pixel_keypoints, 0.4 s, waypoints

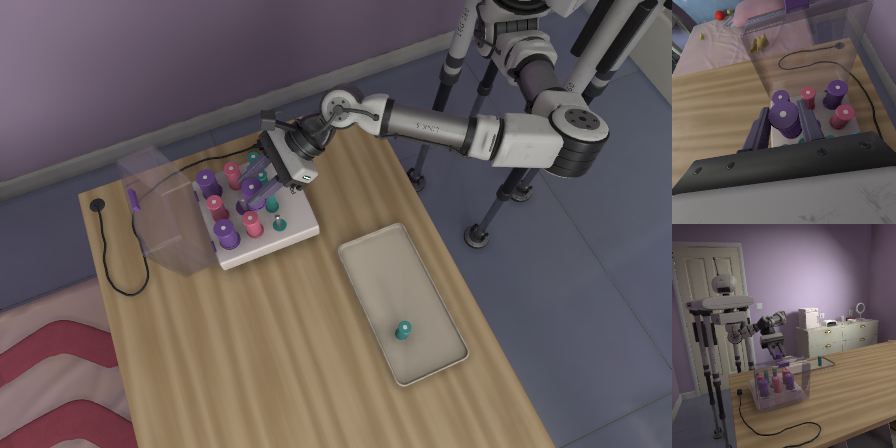R -151 -61 879, -73 57 38, -45 -81 37, 36. Base. Camera 959, 0 -40 -92

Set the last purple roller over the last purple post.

R445361512403437516394405512 B500500500
